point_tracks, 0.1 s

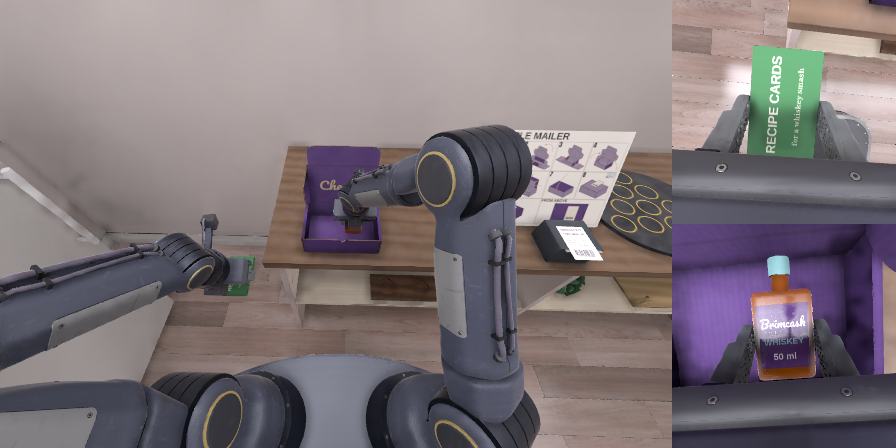R 52 -9 807, 1 27 96, 100 2 -2, 50. L -227 118 606, 0 28 96, 100 1 0, 58. Base. Head 0 52. Camera 1511, 0 -61 -79
0: (354.4, 206.9, 0.692)
1: (340.6, 219.8, 0.808)
2: (363.6, 220.3, 0.806)
10: (212.1, 269.0, 0.491)
11: (252.5, 275.0, 0.606)
12: (218.6, 274.8, 0.606)
base: (0.000, 0.000, 0.000)
head: (0.000, 0.908)

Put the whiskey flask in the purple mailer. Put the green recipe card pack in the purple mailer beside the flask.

0: (353.7, 216.1, 0.727)
1: (341.0, 227.1, 0.843)
2: (362.1, 227.6, 0.842)
10: (212.0, 269.0, 0.491)
11: (251.8, 275.0, 0.606)
12: (219.1, 274.7, 0.606)
head: (-0.002, 0.908)
